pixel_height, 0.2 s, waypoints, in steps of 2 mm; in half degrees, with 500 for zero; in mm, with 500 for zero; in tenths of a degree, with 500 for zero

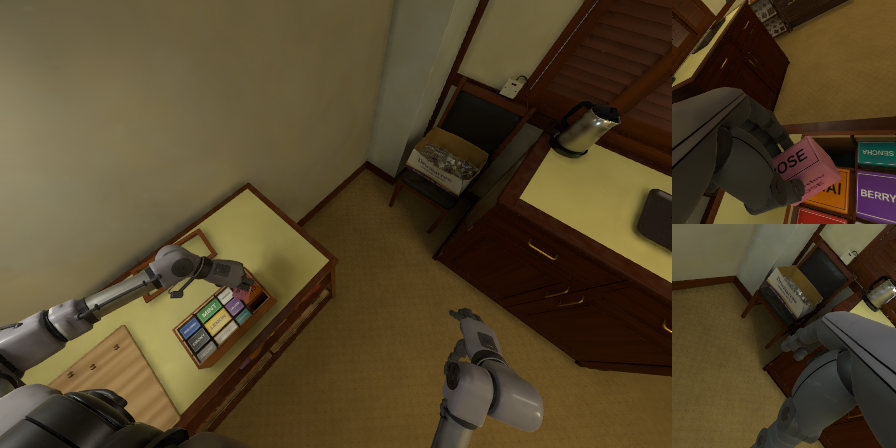R 318 680 23, 0 100 0, 34 0 94, 96, tips 15 -12 123, 26 105 124, 5 106 125, -16 106 122, -40 102 103. L -320 763 173, 1 100 1, -99 1 10, 29, tips 15 -24 124, 22 -68 125, 5 -68 125, -12 -43 56, -28 -40 50. Base. Camera 1783, 0 88 47, 100 0 0

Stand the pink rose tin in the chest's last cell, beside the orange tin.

R453334551500500500500t500500500 L243290509499533500485t501483496i499509498m500508497r500500500l500500500 B500500500
